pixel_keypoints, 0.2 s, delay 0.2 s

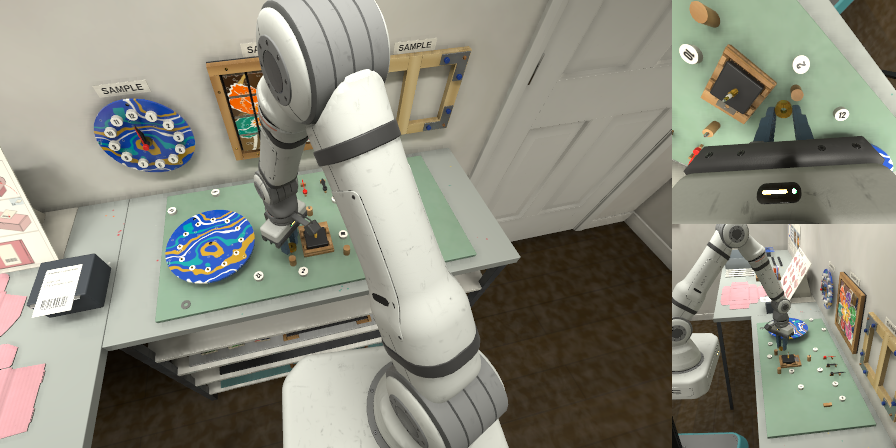R -116 51 824, 0 59 81, -53 69 -50, 24. Base. Head -7 53. Camera 748, 0 -60 -80

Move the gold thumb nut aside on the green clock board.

R430517426441556428436565442 B500500500 E500500
